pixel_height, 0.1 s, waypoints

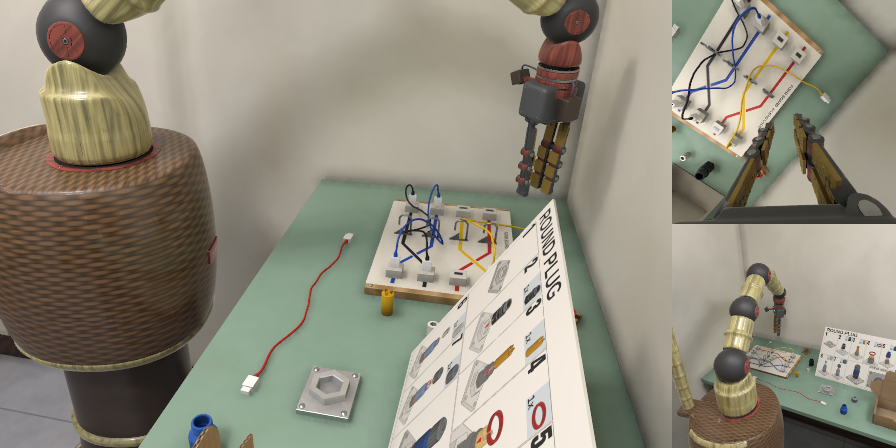R 348 376 918, -1 100 8, 89 -2 46, 32. Camera 531, 0 45 89, 100 0 0

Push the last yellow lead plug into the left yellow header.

R539178147487479490500
